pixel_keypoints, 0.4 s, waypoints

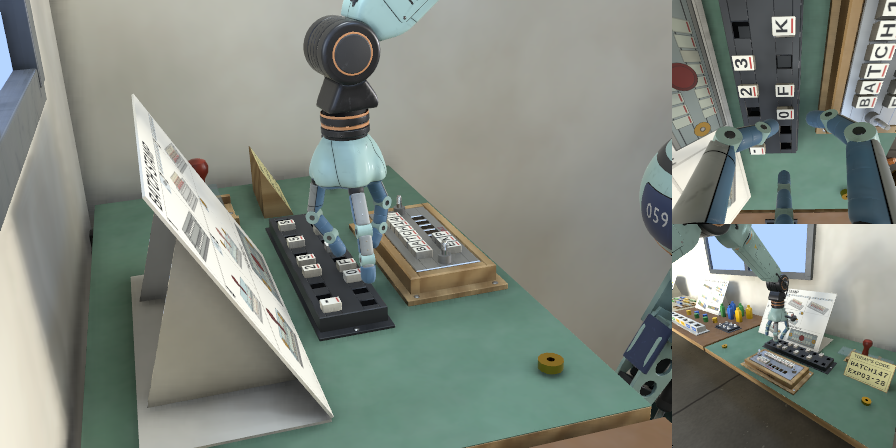R 20 29 1013, 6 93 38, 96 6 -28, 71, tips 0 -16 147, 32 19 147, -67 39 148. Base. Camera 1307, -5 -92 -38

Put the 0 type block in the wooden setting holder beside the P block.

R510399500489529497541534503t500500500i500500500m529483505
